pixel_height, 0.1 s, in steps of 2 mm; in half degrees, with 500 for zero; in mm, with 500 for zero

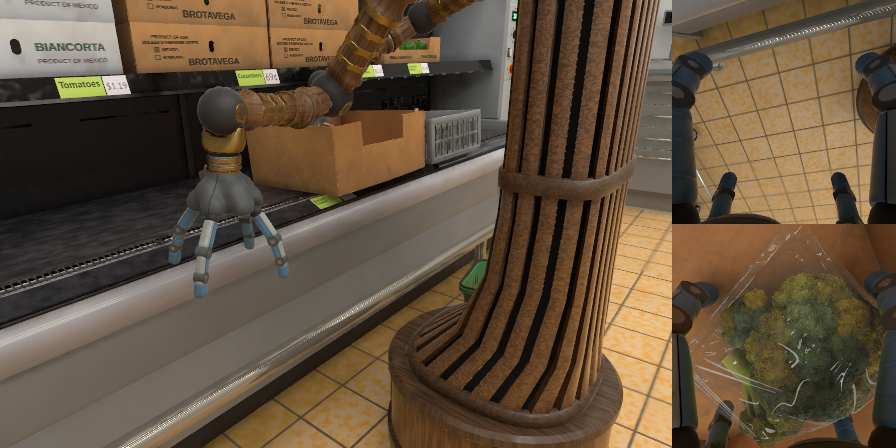R -95 335 1602, -15 98 13, -76 -20 61, 177, tips 0 -103 179, 117 0 175, 0 94 179, -116 0 175. L -218 351 800, -8 100 0, 20 1 98, 195, tips 0 110 179, 110 0 179, 0 -110 179, -110 0 179. Camera 1052, -1 33 94, 100 3 0

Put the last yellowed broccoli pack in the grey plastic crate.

R312164358500500500497t500503500i500500500m500501500r500500500 L227262350500500500500
